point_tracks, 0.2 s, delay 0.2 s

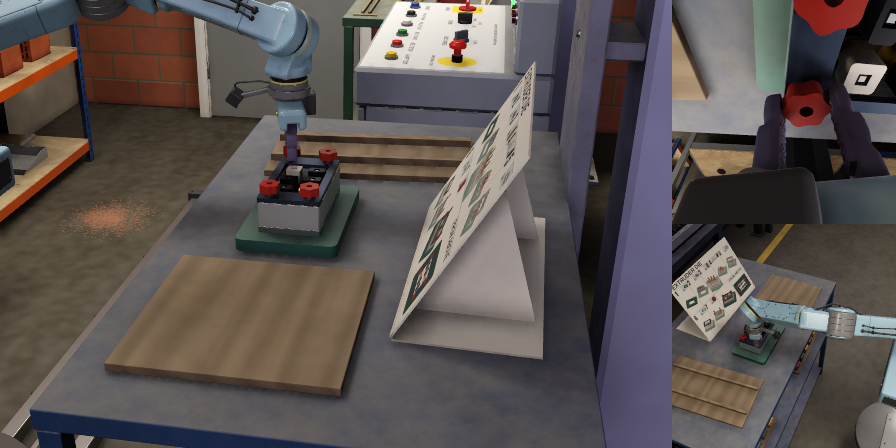R -77 -132 1487, 0 90 43, 13 43 -90, 29. Base. Camera 615, 0 -90 -43
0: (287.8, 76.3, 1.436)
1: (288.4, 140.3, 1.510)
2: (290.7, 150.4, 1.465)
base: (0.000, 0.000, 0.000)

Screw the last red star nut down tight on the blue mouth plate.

0: (295.9, 77.6, 1.433)
1: (301.4, 145.2, 1.491)
2: (292.9, 148.1, 1.478)
